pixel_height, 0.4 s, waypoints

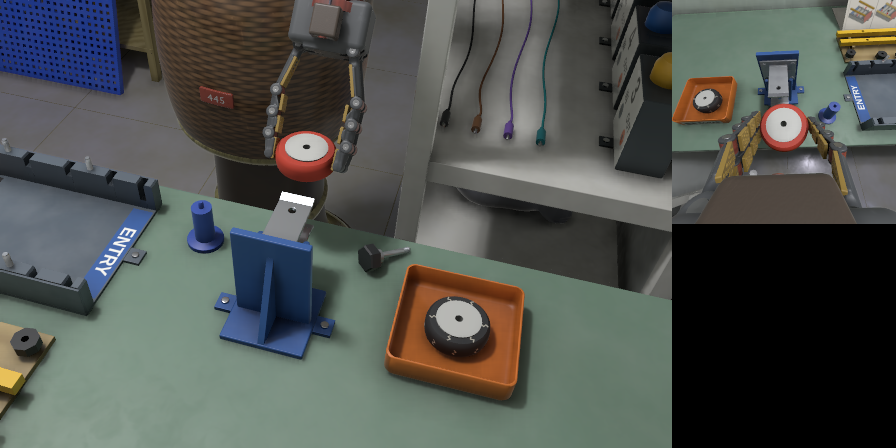R -15 517 641, -18 74 -65, -96 0 26, 73. Camera 646, 3 71 71, 100 -4 0

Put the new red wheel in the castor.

R309175098500499499487
